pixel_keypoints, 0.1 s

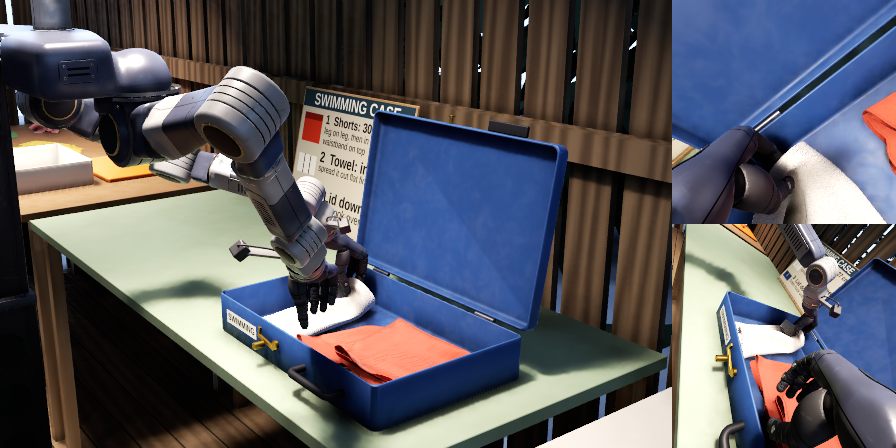R -53 157 1507, 3 90 44, 11 -44 89, 32, tips 14 24 124, 21 70 125, 4 71 125, -13 71 122, -28 72 109. L 27 141 1867, -6 97 23, -82 8 -57, 0, tips 16 -45 122, 19 -62 127, 4 -57 126, -13 -51 122, -28 -54 109. Base. Camera 716, -1 -96 -28

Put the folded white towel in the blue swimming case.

R466542500467645499471620502t500501500i500500500m500500500r500500500l500500500 L516525503510605504517603504t503477488i501522491m501508496r500500500l500500500 B500500500
